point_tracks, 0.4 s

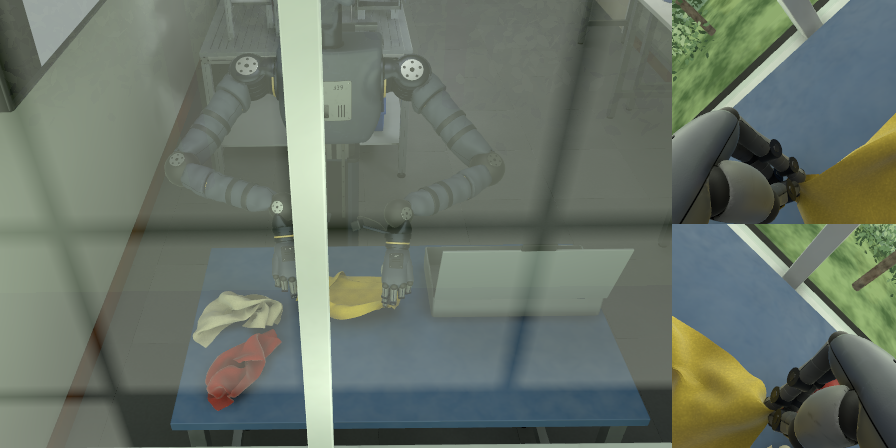R -99 174 1705, 2 80 60, 13 60 -79, 0, tips 14 41 124, 23 48 125, 6 45 123, -10 43 56, -22 42 51. L 133 192 1691, 2 80 60, 9 -60 80, 0, tips 16 -44 123, 25 -52 126, 5 -43 122, -10 -43 56, -22 -42 51. Base. Camera 1272, -2 -80 -60
0: (293.2, 255.4, 1.633)
1: (295.4, 289.3, 1.713)
2: (296.1, 294.7, 1.697)
3: (0.014, 0.041, 0.124)
4: (0.023, 0.048, 0.125)
5: (0.006, 0.045, 0.123)
6: (-0.010, 0.043, 0.056)
7: (-0.022, 0.042, 0.051)
10: (389.8, 262.9, 1.619)
11: (388.3, 296.9, 1.699)
12: (388.1, 302.4, 1.683)
13: (0.016, -0.044, 0.123)
14: (0.025, -0.052, 0.126)
15: (0.005, -0.043, 0.122)
16: (-0.010, -0.043, 0.056)
17: (-0.022, -0.042, 0.051)
base: (0.000, 0.000, 0.000)

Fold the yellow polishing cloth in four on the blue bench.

0: (292.7, 237.7, 1.602)
1: (295.0, 272.8, 1.683)
2: (295.8, 278.1, 1.667)
3: (0.018, 0.069, 0.111)
4: (0.019, 0.034, 0.119)
5: (0.004, 0.036, 0.117)
7: (-0.021, 0.042, 0.051)
10: (393.4, 238.4, 1.595)
11: (392.0, 273.9, 1.675)
12: (391.4, 279.3, 1.659)
13: (0.019, -0.070, 0.110)
14: (0.019, -0.035, 0.119)
15: (0.004, -0.035, 0.117)
17: (-0.021, -0.042, 0.052)
